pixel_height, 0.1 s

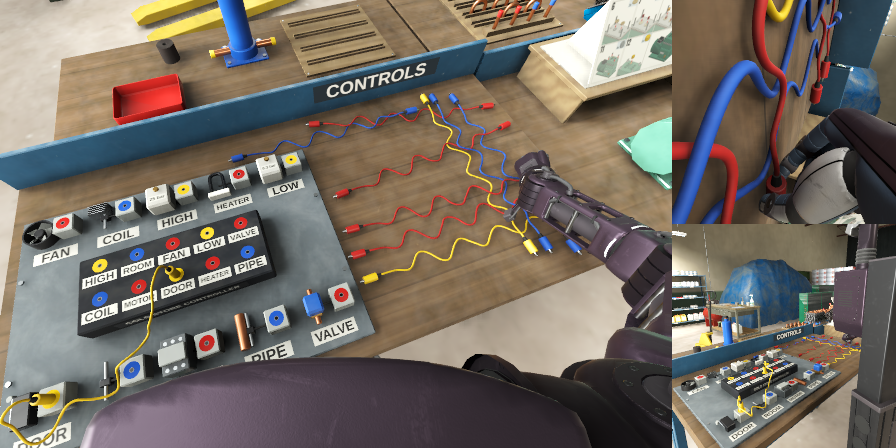R 482 596 447, 77 60 22, -27 0 96, 5, tips 12 26 105, 13 52 106, 5 37 62, -8 34 55, -18 33 50. Base. Head 0 62. Camera 606, 0 88 47, 100 0 0

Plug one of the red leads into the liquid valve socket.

R536174010500500500495t501510496i502490496m500500497r500500497l500500498 B500500500 E501500
